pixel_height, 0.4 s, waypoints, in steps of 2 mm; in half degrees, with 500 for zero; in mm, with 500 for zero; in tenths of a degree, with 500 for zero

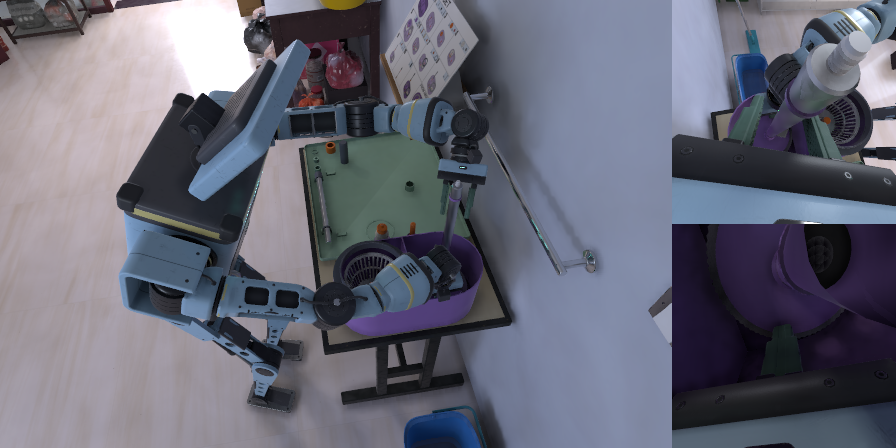R 209 1156 652, 8 99 11, 99 -9 15, 0. L 228 855 717, -19 70 -68, -97 -1 26, 47. Base. Camera 1959, -6 77 63, 100 7 0

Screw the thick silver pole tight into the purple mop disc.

R437297402500500500501 L455202567500444500500 B500500500
